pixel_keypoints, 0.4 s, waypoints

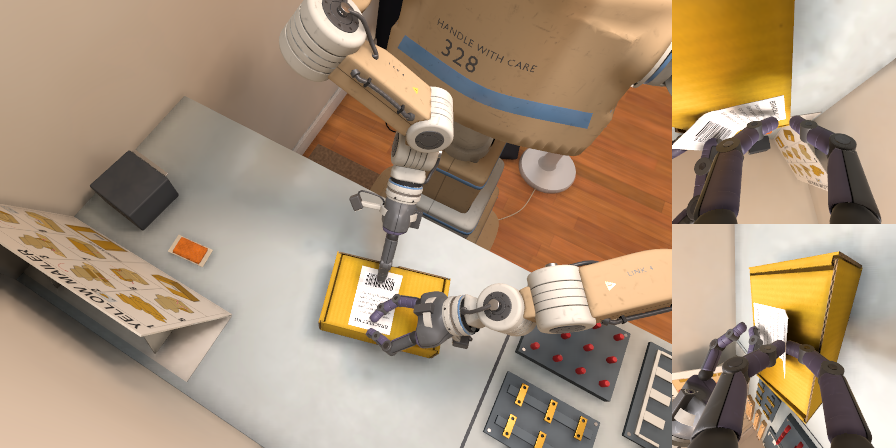R 85 91 807, -19 92 35, 17 -32 93, 0, tips 0 -5 146, 0 6 146. L 69 177 770, -73 24 64, -25 78 -57, 12, tips 0 15 146, 0 -14 146. Base. Camera 873, 1 -41 -91

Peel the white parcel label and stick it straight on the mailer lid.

R561483500t500512494i500484492 L597640508537661509539640505t500500500i500500500 B500500500
